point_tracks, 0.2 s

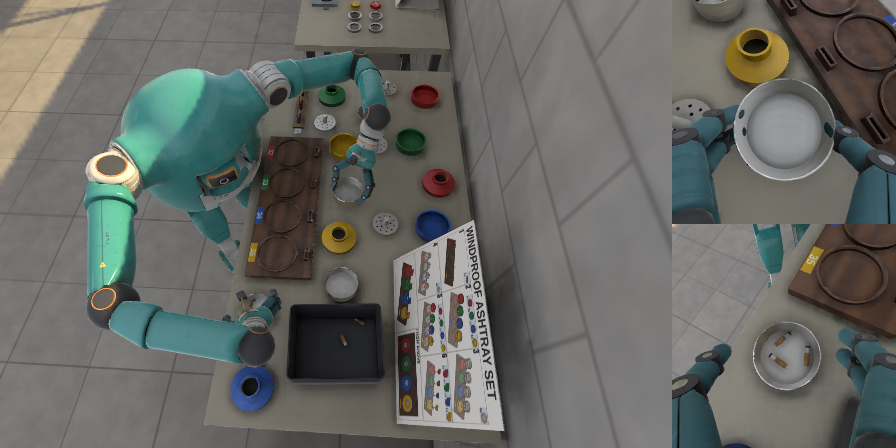R -217 213 924, -27 -10 96, 89 -41 21, 110, tips 0 -64 146, 12 63 147, -12 63 147. L 38 -102 1104, -33 83 46, -84 -48 27, 82, tips 0 51 145, 12 -48 146, -12 -48 147. Base. Camera 992, -1 -47 -88
0: (252.5, 323.7, 0.809)
1: (226.0, 318.1, 0.910)
2: (273.7, 295.0, 0.937)
3: (0.000, -0.064, 0.146)
4: (0.012, 0.063, 0.147)
5: (-0.012, 0.063, 0.147)
10: (361.5, 153.8, 1.049)
11: (333.5, 182.3, 1.117)
12: (361.6, 197.4, 1.090)
13: (0.000, 0.051, 0.145)
14: (0.012, -0.048, 0.146)
15: (-0.012, -0.048, 0.147)
base: (0.000, 0.000, 0.000)

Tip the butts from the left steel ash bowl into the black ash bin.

0: (254.1, 324.8, 0.819)
1: (227.8, 319.1, 0.920)
2: (274.8, 296.2, 0.947)
3: (0.000, -0.063, 0.146)
10: (361.1, 156.7, 1.060)
11: (335.4, 185.8, 1.127)
12: (359.2, 198.6, 1.104)
13: (0.000, 0.016, 0.139)
14: (0.012, -0.017, 0.142)
15: (-0.012, -0.017, 0.142)
